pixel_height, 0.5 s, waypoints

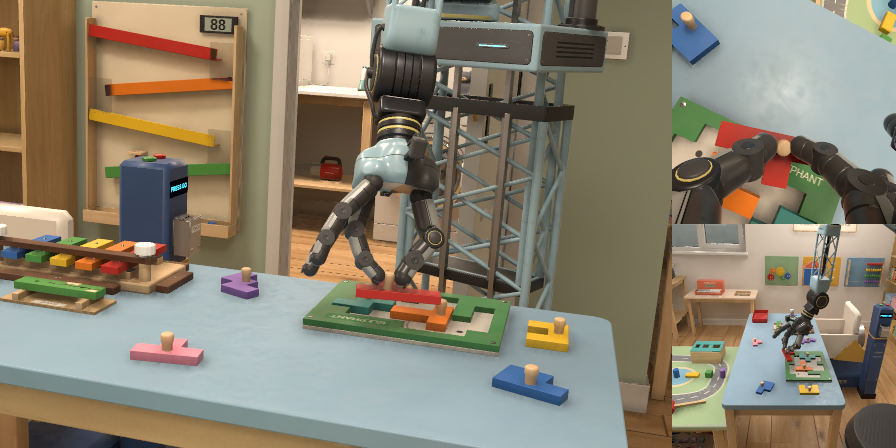R 87 291 1085, -4 87 -49, -99 -11 -12, 11, tips 0 -18 176, 30 100 173, 0 16 178, -30 101 174. Camera 388, 1 21 98, 100 -6 0

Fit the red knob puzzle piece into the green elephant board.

R433266096501426499489t500505498i500500500m500492497r500500500
